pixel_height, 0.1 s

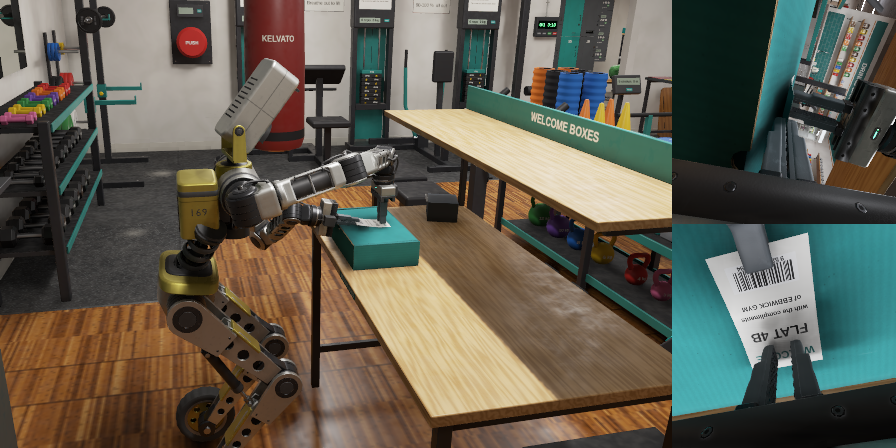R 161 654 1939, 0 100 0, -24 0 97, 15. L 74 657 1918, 95 19 23, 18 -98 4, 0. Base. Camera 750, 1 33 94, 100 -2 0

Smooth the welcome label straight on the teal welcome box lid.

R381219091500500500500 L354220094500500500501 B500500500
